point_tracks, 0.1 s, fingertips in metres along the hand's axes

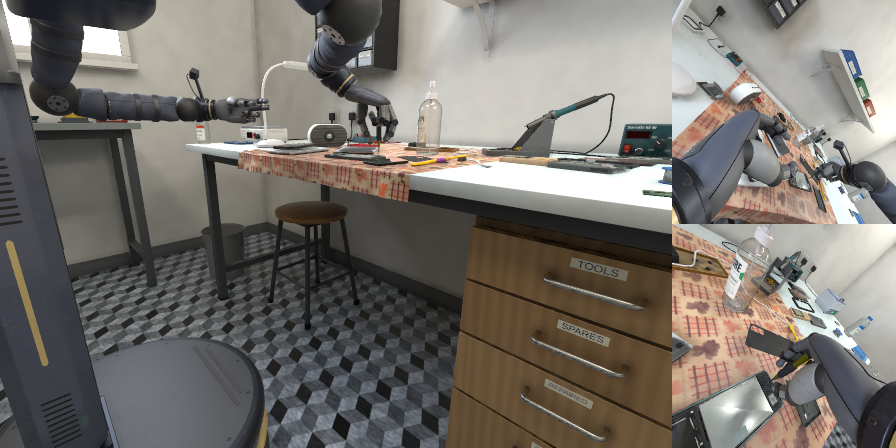R 106 -219 861, 18 94 30, 98 -14 -14, 23, tips 15 28 125, 23 66 125, 6 65 125, -10 40 66, -22 39 59. L -230 -357 1012, 85 15 -50, -53 25 -81, 35, tips 15 -22 124, 24 -72 125, 6 -72 125, -10 -40 66, -22 -39 59. Base. Camera 856, 0 -96 -29
0: (370.0, 86.4, 0.825)
1: (368.6, 138.0, 0.863)
2: (385.4, 135.0, 0.858)
3 thumb: (0.015, 0.028, 0.125)
4 index: (0.023, 0.066, 0.125)
5 middle: (0.006, 0.065, 0.125)
6 ring: (-0.010, 0.040, 0.066)
7 little: (-0.022, 0.039, 0.059)
10: (229.9, 104.2, 1.073)
11: (251.2, 102.8, 0.990)
12: (264.3, 103.4, 1.035)
13 thumb: (0.015, -0.022, 0.124)
14 index: (0.024, -0.072, 0.125)
15 middle: (0.006, -0.072, 0.125)
16 ring: (-0.010, -0.040, 0.066)
17 little: (-0.022, -0.039, 0.059)
base: (0.000, 0.000, 0.000)

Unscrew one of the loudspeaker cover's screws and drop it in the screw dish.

0: (370.5, 90.3, 0.826)
1: (368.7, 141.6, 0.864)
2: (385.4, 138.8, 0.859)
5 middle: (0.006, 0.066, 0.125)
6 ring: (-0.010, 0.040, 0.065)
7 little: (-0.021, 0.039, 0.059)
10: (230.4, 104.3, 1.073)
11: (251.8, 103.0, 0.991)
12: (264.8, 103.7, 1.035)
13 thumb: (0.016, -0.022, 0.124)
14 index: (0.024, -0.071, 0.125)
17 little: (-0.021, -0.039, 0.059)
